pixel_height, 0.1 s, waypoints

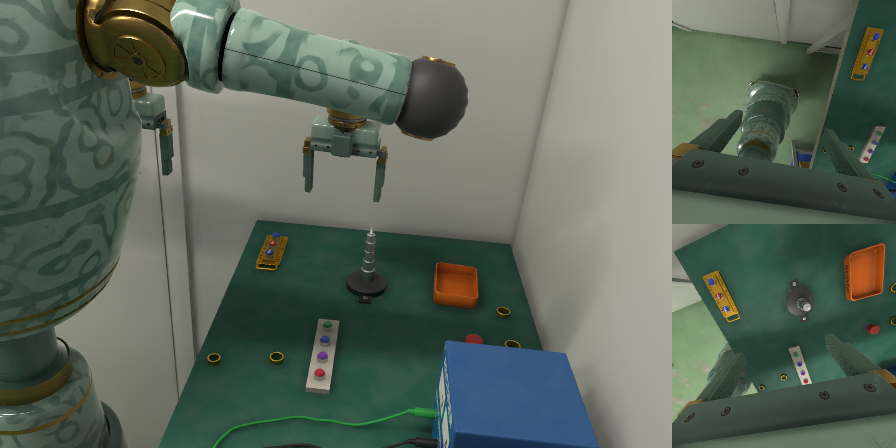R 38 459 966, 0 100 0, 98 0 -20, 110. L -322 436 979, 0 100 0, 98 0 -20, 110. Base. Camera 673, 3 48 88, 100 -6 0

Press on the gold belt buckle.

R314192178500500500460 L133161238 B500500500
